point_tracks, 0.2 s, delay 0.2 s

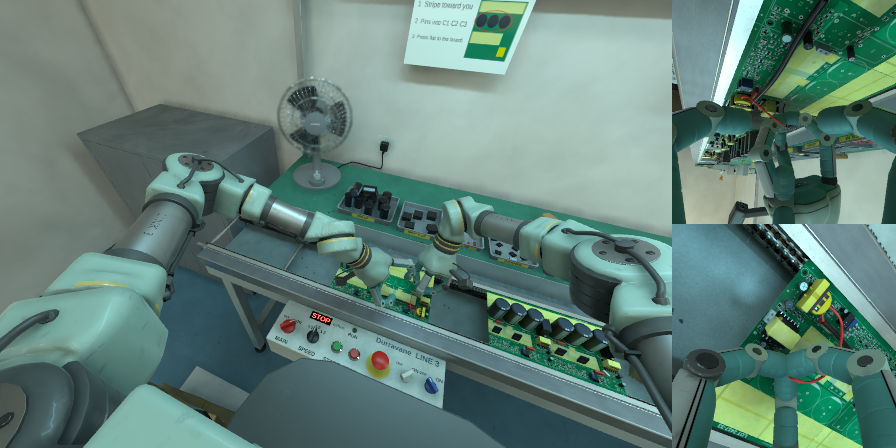R 231 184 683, -20 85 48, -97 -25 3, 0, tips 0 -3 134, 5 5 134, -5 5 134. L 153 153 646, 64 52 56, -45 -33 83, 54, tips 0 36 137, 30 -18 137, -30 -18 137. Base. Head 22 42. Camera 684, 3 -73 -68
0: (438.7, 256.3, 0.626)
1: (424.6, 292.4, 0.683)
2: (417.3, 290.5, 0.684)
3: (0.000, -0.003, 0.134)
4: (0.005, 0.005, 0.134)
5: (-0.005, 0.005, 0.134)
10: (368.0, 262.5, 0.579)
11: (385.9, 275.6, 0.677)
12: (404.9, 291.0, 0.615)
13: (0.000, 0.036, 0.137)
14: (0.030, -0.018, 0.137)
15: (-0.030, -0.018, 0.137)
base: (0.000, 0.000, 0.000)
head: (0.385, 0.734)

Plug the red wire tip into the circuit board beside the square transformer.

0: (438.6, 255.3, 0.625)
1: (431.4, 293.3, 0.681)
2: (410.5, 287.9, 0.683)
3: (0.000, 0.023, 0.107)
4: (-0.025, -0.015, 0.092)
5: (0.026, -0.015, 0.092)
10: (368.0, 262.8, 0.579)
11: (385.8, 275.8, 0.677)
12: (404.9, 291.3, 0.615)
13: (0.000, 0.036, 0.136)
head: (0.384, 0.734)
